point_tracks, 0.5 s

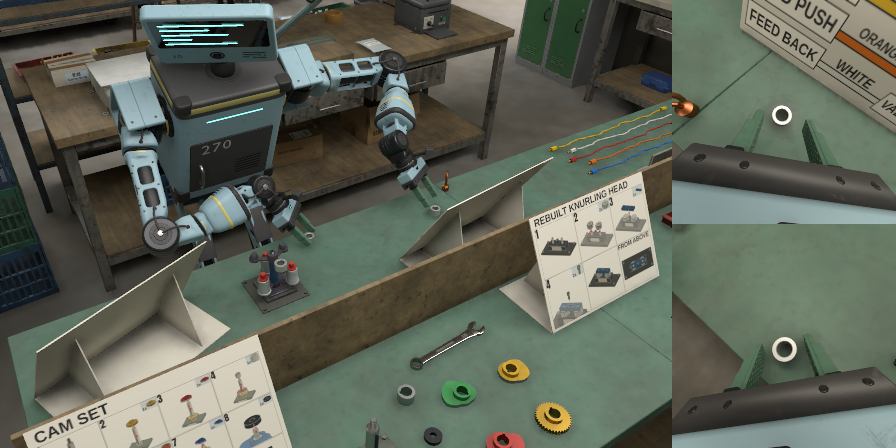R -81 34 1801, 64 67 36, -16 59 -79, 54. L 296 -81 1903, 57 80 21, -48 53 -70, 54. Base. Camera 1130, 0 -80 -60
0: (280.6, 206.8, 1.758)
1: (310.3, 226.9, 1.831)
2: (305.3, 241.8, 1.772)
10: (408.2, 166.2, 1.878)
11: (424.4, 203.2, 1.877)
12: (433.2, 191.4, 1.929)
base: (0.000, 0.000, 0.000)

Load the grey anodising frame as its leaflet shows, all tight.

0: (280.6, 207.0, 1.758)
1: (309.0, 230.9, 1.815)
2: (306.7, 237.8, 1.788)
